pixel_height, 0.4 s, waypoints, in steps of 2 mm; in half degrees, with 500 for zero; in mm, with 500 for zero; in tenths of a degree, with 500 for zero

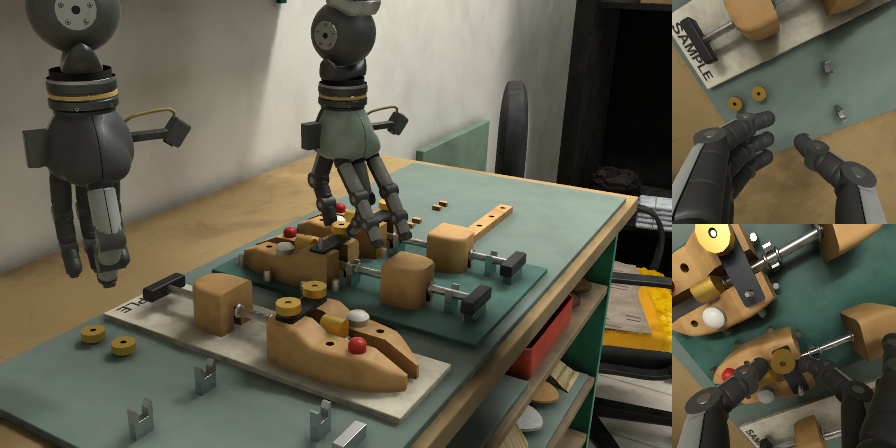R 9 327 917, 0 100 1, 60 0 -80, 30, tips 0 -25 145, 23 96 135, 0 23 147, -23 98 133. L -221 281 663, 0 100 0, 49 0 -87, 20, tips 0 19 145, 23 -18 147, 0 -18 147, -23 -18 147. Base. Camera 1320, 0 34 94, 100 -1 0

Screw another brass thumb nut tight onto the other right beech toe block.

R341219496500399500499t500501500i500507495m500500500r500504497 L101260519500500500499t500500500i500500500m500500500r500500500 B500500500
